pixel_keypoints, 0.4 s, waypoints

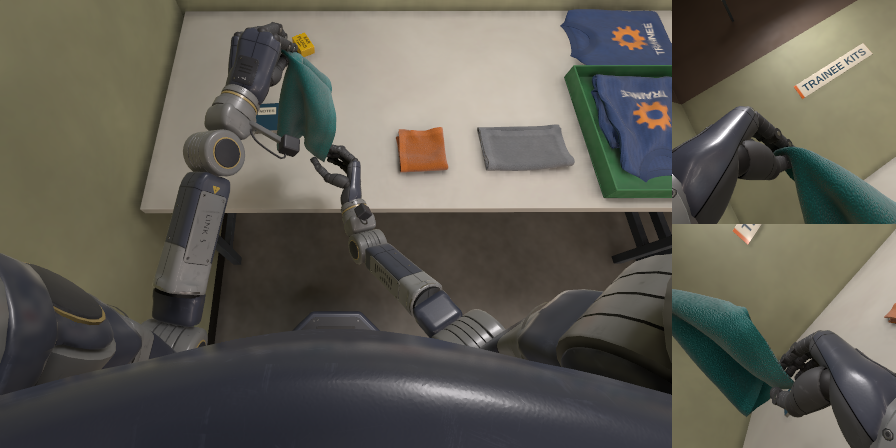R -36 -157 764, -82 -54 17, 57 -79 23, 21, tips 15 30 124, 21 66 125, 4 67 125, -12 67 122, -28 69 109. L -85 -301 575, 29 -56 78, -18 77 61, 0, tips 14 -41 125, 24 -53 127, 5 -53 126, -13 -47 121, -28 -49 110. Base. Head 0 69. Camera 855, 0 -36 -93

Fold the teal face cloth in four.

R526438500479405501488390499t500505499i500497500m500497499r500494500l500495500 L418259500t505468485i495519492m500510495r500500500l500500500 B500500500
